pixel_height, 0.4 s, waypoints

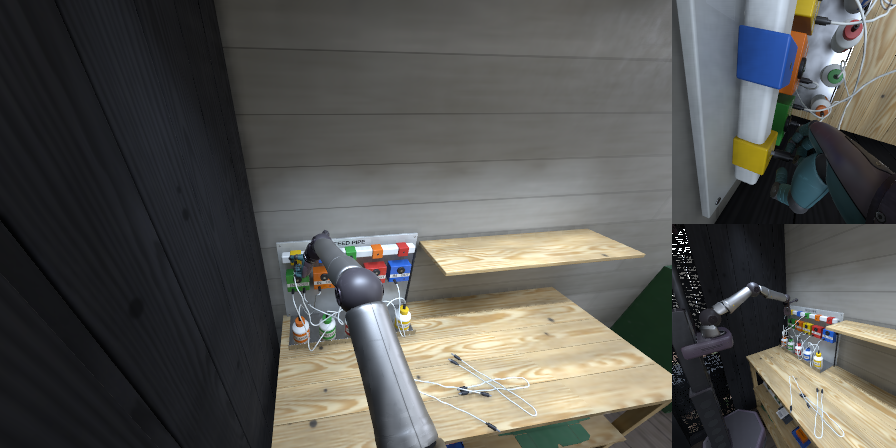R -190 608 767, -89 30 36, 33 94 4, 10, tips 18 30 106, 17 67 108, 6 43 73, -10 40 65, -21 40 57. Base. Camera 1011, 0 47 88, 100 0 0

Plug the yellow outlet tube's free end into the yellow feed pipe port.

R290263403500499500501t500500500i500499500m500502506r500500500l500500502 B500500500
